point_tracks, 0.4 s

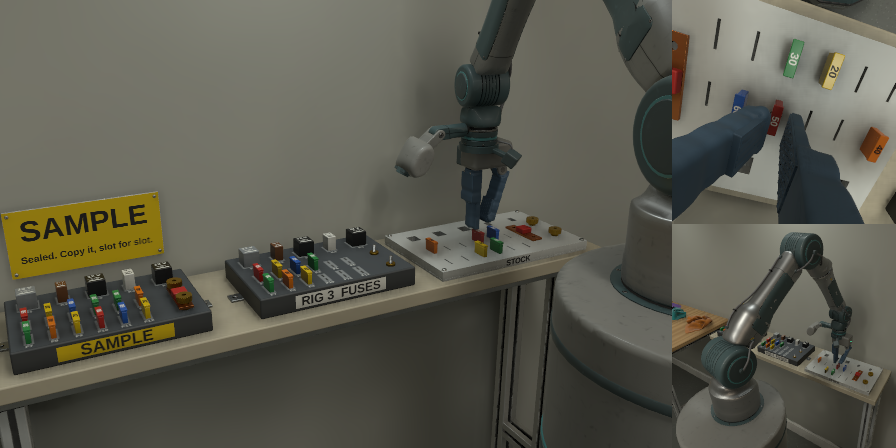R 256 -7 1335, 2 94 33, -90 16 -41, 13. Base. Camera 489, -2 -94 -34
0: (477.1, 156.1, 1.295)
1: (481.2, 218.1, 1.342)
2: (466.4, 220.8, 1.328)
base: (0.000, 0.000, 0.000)

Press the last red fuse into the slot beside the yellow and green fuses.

0: (478.8, 161.9, 1.299)
1: (482.8, 223.5, 1.346)
2: (468.1, 226.3, 1.333)
